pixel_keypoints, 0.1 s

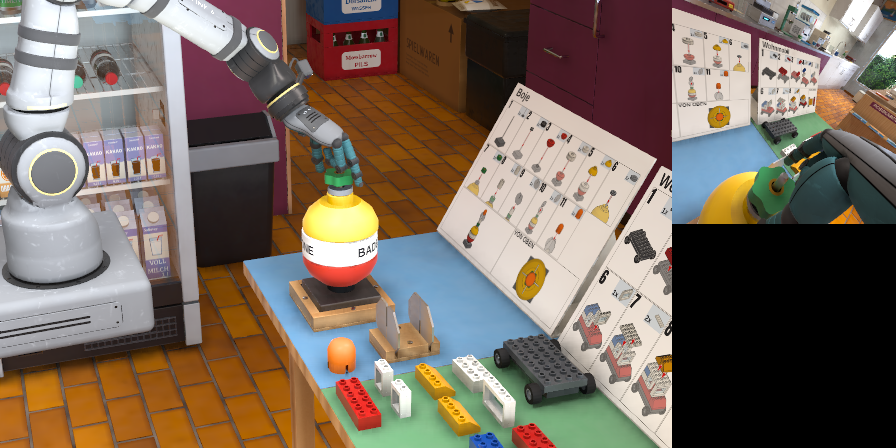R 4 -77 1638, 24 79 57, 69 27 -67, 49, tips 12 -2 105, 12 82 106, 6 37 58. Base. Camera 805, -1 -92 -40

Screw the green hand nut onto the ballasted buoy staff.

R494317500484416497526431499t501491498i501508498m500500504 B500500500
